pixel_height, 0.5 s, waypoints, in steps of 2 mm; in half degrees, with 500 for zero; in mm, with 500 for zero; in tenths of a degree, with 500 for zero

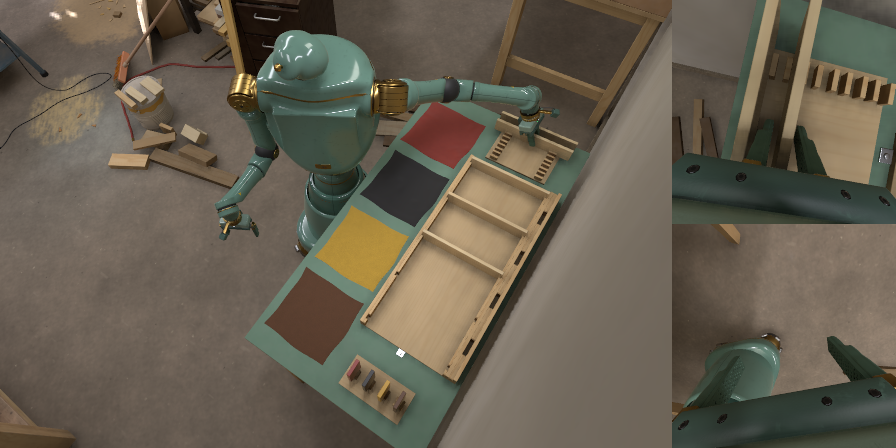R -535 1675 837, 0 100 0, -99 0 12, 110. L 623 1561 1126, 31 92 -22, -57 -1 -82, 28. Base. Camera 2396, -8 89 45, 100 9 0

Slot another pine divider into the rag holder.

L533139418500500500472 B500500500
